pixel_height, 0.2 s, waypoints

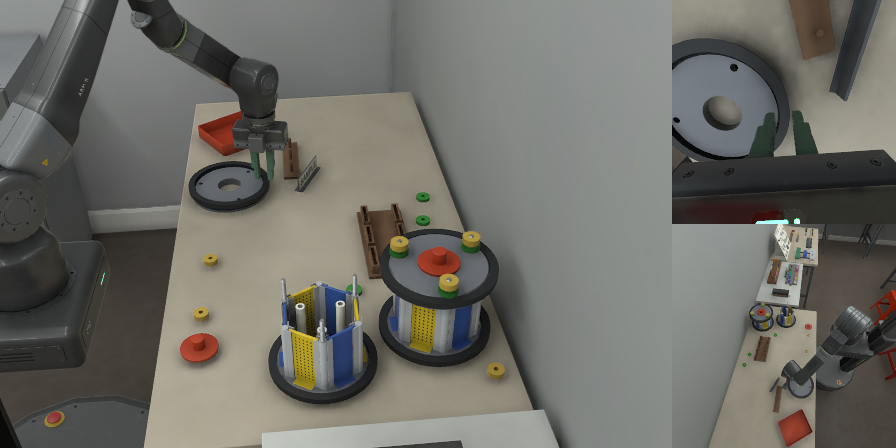R -176 850 1359, 0 100 0, 99 0 -14, 19. Base. Camera 903, -1 59 81, 100 2 0

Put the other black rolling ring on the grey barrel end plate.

R256168070500500500537 B500500500
